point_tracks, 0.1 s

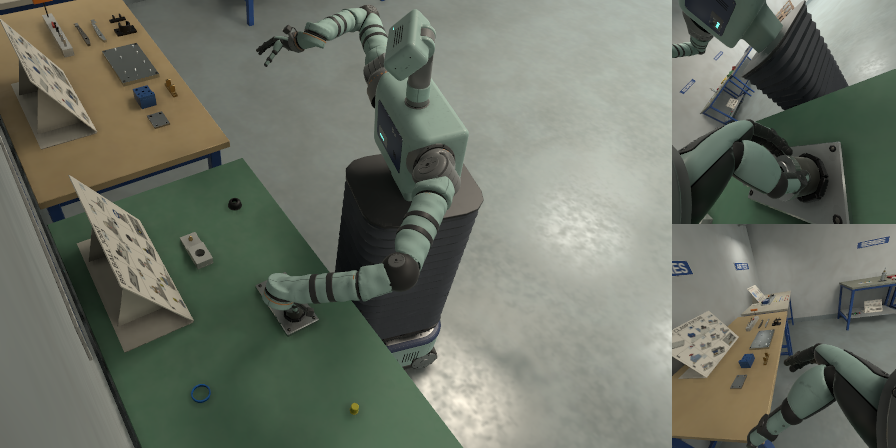R -236 -540 1932, -77 61 20, -32 -63 71, 81, tips 13 -10 103, 18 89 104, 3 90 105. L -106 215 1617, -8 67 74, -28 70 -66, 29, tips 22 -19 104, 19 -58 104, 5 -63 105. Base. Camera 2235, 8 -67 -74
0: (290.0, 30.9, 1.907)
1: (265.8, 62.9, 1.896)
2: (258.6, 49.4, 1.967)
3: (0.013, -0.010, 0.103)
4: (0.018, 0.089, 0.104)
5: (0.003, 0.090, 0.105)
10: (297.1, 275.4, 1.529)
11: (292.8, 309.5, 1.601)
12: (298.6, 295.2, 1.634)
13: (0.022, -0.019, 0.104)
14: (0.019, -0.058, 0.104)
15: (0.005, -0.063, 0.105)
base: (0.000, 0.000, 0.000)

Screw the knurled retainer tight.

0: (289.3, 31.1, 1.908)
1: (265.1, 63.1, 1.897)
2: (258.0, 49.6, 1.968)
10: (295.5, 274.8, 1.532)
11: (291.3, 305.6, 1.611)
12: (297.2, 297.7, 1.630)
13: (0.012, -0.030, 0.102)
15: (0.005, -0.057, 0.103)
